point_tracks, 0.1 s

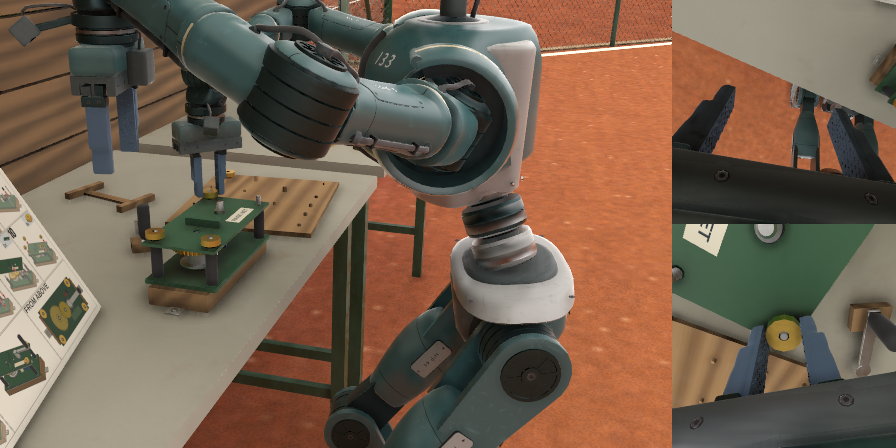R -223 -63 1401, -1 93 36, -89 15 -43, 28. L -245 -81 888, -2 94 35, 6 -35 93, 80. Base. Camera 559, 2 -94 -35
0: (205.4, 120.6, 1.358)
1: (221.3, 185.5, 1.412)
2: (195.2, 189.1, 1.391)
10: (106.6, 41.1, 0.845)
11: (129.5, 138.9, 0.934)
12: (100.6, 162.9, 0.841)
base: (0.000, 0.000, 0.000)

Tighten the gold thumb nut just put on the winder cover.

0: (205.5, 120.7, 1.358)
1: (219.4, 187.6, 1.400)
2: (197.4, 186.9, 1.402)
10: (106.7, 41.0, 0.845)
11: (129.6, 138.8, 0.934)
12: (100.7, 162.7, 0.841)
